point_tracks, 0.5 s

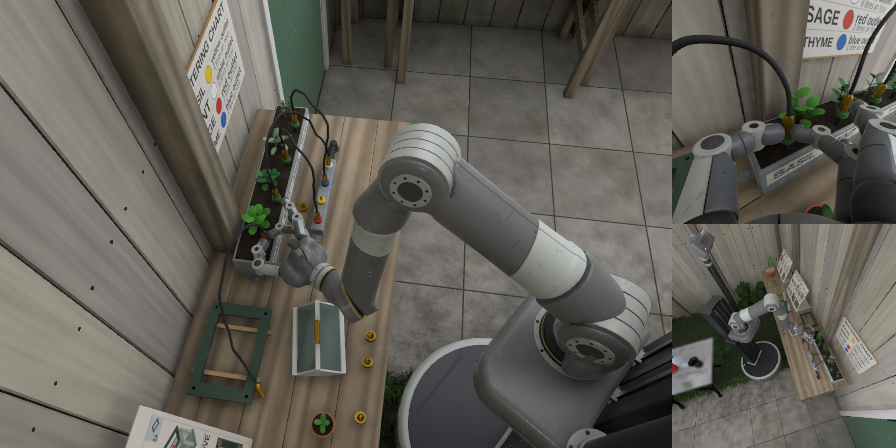R -167 34 1178, -75 -42 51, 64 -68 37, 6, tips 0 -11 157, 30 95 176, 0 18 160, -30 95 176. Base. Camera 1150, -3 -50 -87
0: (299.7, 261.5, 1.116)
1: (259.2, 241.6, 1.173)
2: (266.9, 234.0, 1.182)
3: (0.000, -0.011, 0.157)
4: (0.030, 0.095, 0.176)
5: (0.000, 0.018, 0.160)
6: (-0.030, 0.095, 0.176)
base: (0.000, 0.000, 0.000)

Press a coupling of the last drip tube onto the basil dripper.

0: (299.5, 261.4, 1.115)
1: (257.7, 243.2, 1.171)
2: (268.4, 232.6, 1.184)
3: (0.000, -0.017, 0.157)
4: (0.030, 0.094, 0.176)
5: (0.000, 0.024, 0.160)
6: (-0.030, 0.095, 0.177)
